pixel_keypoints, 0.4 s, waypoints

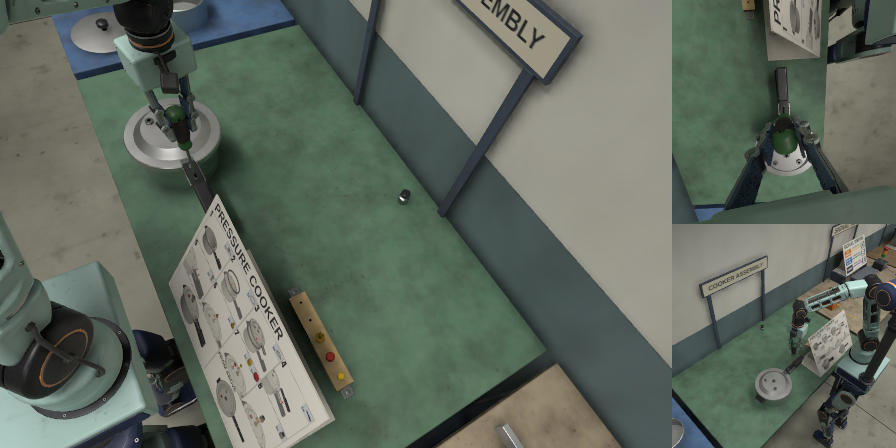R -290 -183 767, -11 49 86, -75 54 -40, 30. Base. Camera 1767, 10 -49 -86

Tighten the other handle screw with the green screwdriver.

R326267494351338493334356494 B500500500
